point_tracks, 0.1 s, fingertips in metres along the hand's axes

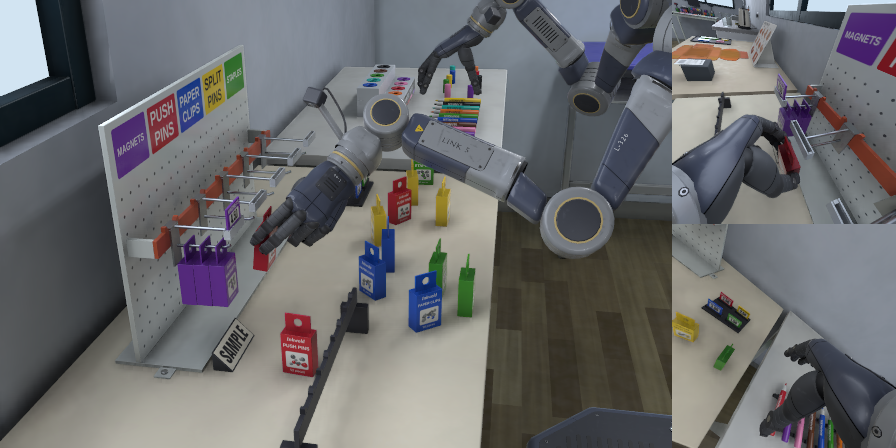R 249 -295 1663, 3 92 40, -98 -6 21, 96, tips 15 -12 123, 21 106 124, 4 106 125, -13 107 122, -28 104 102. L -97 15 1096, -65 62 44, 22 -40 89, 39, tips 16 -18 125, 24 -72 125, 6 -72 125, -10 -43 57, -22 -41 52. Base. Camera 1388, -3 -92 -40
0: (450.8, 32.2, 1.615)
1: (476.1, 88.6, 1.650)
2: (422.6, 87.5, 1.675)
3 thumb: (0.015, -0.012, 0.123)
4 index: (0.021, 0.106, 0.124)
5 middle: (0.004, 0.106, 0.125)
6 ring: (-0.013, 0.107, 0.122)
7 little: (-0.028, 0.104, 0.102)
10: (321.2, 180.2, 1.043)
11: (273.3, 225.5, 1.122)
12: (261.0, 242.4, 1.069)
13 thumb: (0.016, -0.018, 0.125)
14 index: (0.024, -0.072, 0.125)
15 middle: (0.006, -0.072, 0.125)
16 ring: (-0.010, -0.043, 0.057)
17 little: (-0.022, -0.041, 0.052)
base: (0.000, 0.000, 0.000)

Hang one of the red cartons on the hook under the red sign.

0: (450.6, 32.3, 1.615)
1: (476.0, 88.7, 1.651)
2: (422.5, 87.6, 1.675)
10: (310.8, 179.8, 1.046)
11: (262.0, 227.1, 1.117)
12: (252.5, 239.6, 1.078)
13 thumb: (0.017, -0.026, 0.123)
14 index: (0.024, -0.067, 0.125)
15 middle: (0.006, -0.070, 0.124)
17 little: (-0.021, -0.041, 0.052)
